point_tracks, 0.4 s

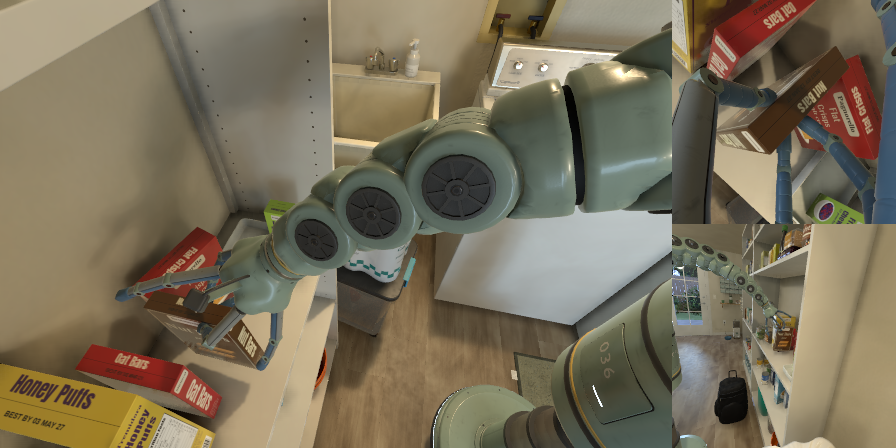R -183 131 478, -64 47 61, 19 -67 71, 26, tips 0 -22 191, 110 -36 186, 10 14 190, -11 15 191, -102 -33 190. Camera 676, -1 -64 -77
0: (249.0, 282.6, 0.405)
1: (202.6, 326.2, 0.462)
2: (217.1, 298.8, 0.495)
3: (0.000, -0.022, 0.191)
4: (0.110, -0.036, 0.186)
5: (0.010, 0.014, 0.190)
6: (-0.011, 0.015, 0.191)
7: (-0.102, -0.033, 0.190)

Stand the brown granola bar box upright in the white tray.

0: (290.8, 227.7, 0.424)
1: (244.3, 267.2, 0.492)
2: (254.1, 252.4, 0.514)
3: (0.000, 0.012, 0.176)
4: (0.102, -0.033, 0.189)
5: (-0.002, -0.006, 0.180)
6: (0.002, -0.008, 0.180)
7: (-0.102, -0.034, 0.190)
